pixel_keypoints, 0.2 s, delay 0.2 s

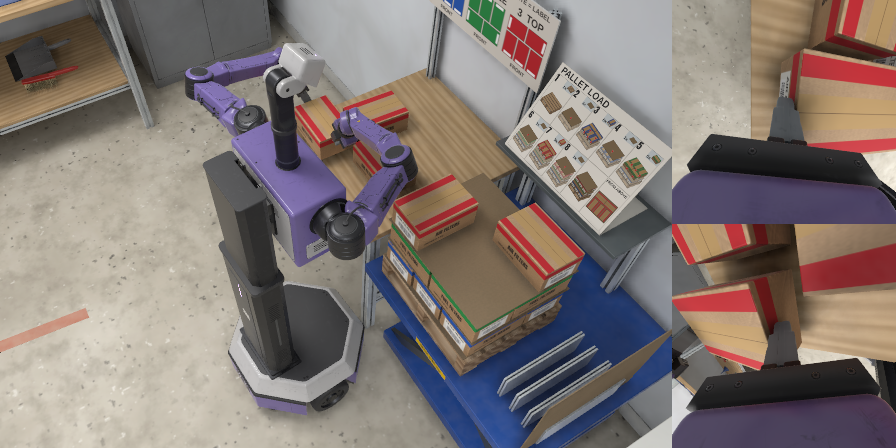R 10 -296 2216, -21 18 96, 42 90 -8, 0. L -103 -457 2334, 41 57 71, 39 59 -71, 0. Base. Camera 1705, -2 -60 -80

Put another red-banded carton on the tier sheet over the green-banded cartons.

R508332470500345471502353471 L456257471473298469470292473 B500500500
